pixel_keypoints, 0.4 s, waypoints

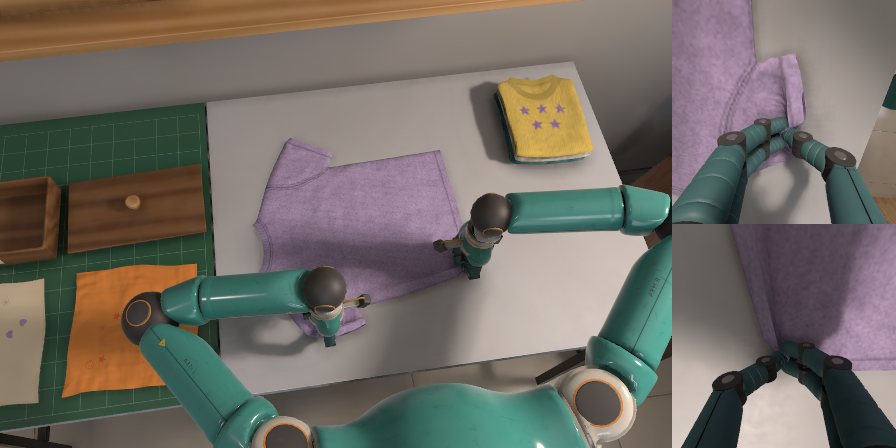R 267 82 1201, 0 42 91, -18 -89 41, 0, tips 0 -5 144, 12 5 146, -12 4 146. L -19 204 1143, 0 42 91, 19 89 -41, 0, tips 0 6 145, 12 -4 146, -12 -5 146. Base. Camera 1140, 0 -42 -91

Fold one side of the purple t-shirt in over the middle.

R639517497629562495626549496t500530479i500476486m500476486 L488616484489654484489639485t500469479i500525485m500525485 B500500500
